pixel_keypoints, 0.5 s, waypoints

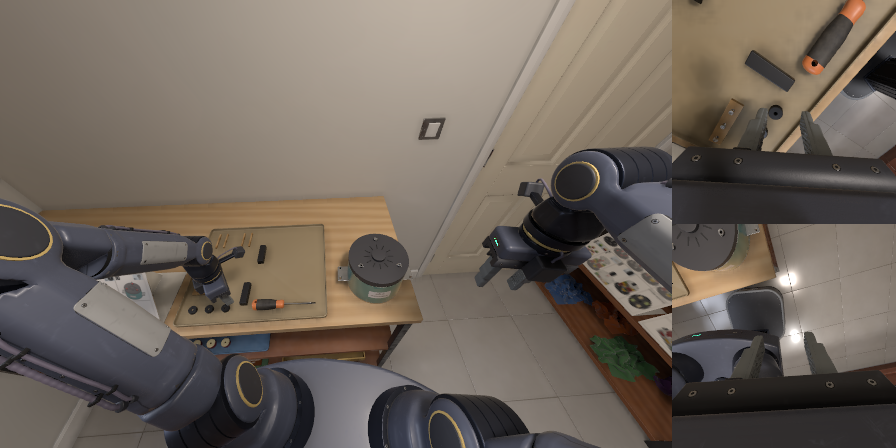R 295 103 408, 0 68 73, 99 8 -7, 48. L -328 212 673, 1 68 74, 55 61 -57, 39. Base. Camera 1593, 0 -68 -74

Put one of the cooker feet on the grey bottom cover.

R704521501641580501679586500 L370590556388628550384606547 B500499500
